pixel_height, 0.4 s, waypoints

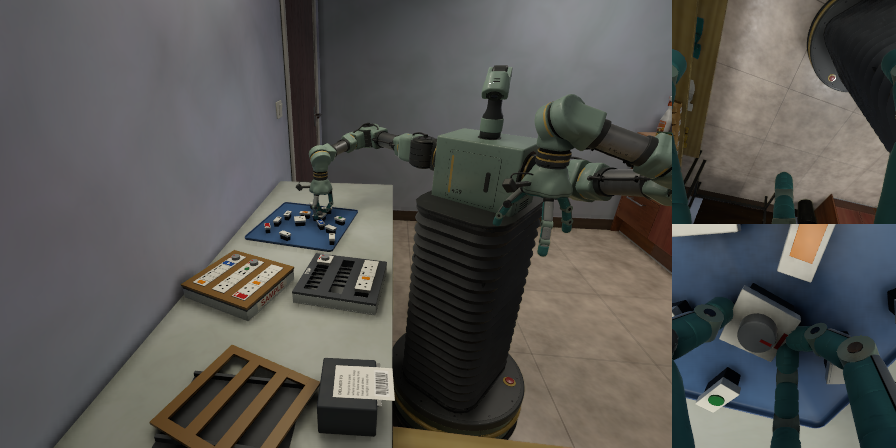R -70 624 1442, 0 100 0, 41 0 91, 28, tips 0 -48 148, 6 7 145, -6 7 145. L 427 363 716, 0 100 0, -70 0 72, 142, tips 0 82 147, 71 -41 147, -71 -41 147. Base. Camera 658, -1 43 90, 100 1 0

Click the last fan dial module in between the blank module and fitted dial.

R320201085500496500486t500522496i489489491m512489491 L534231295
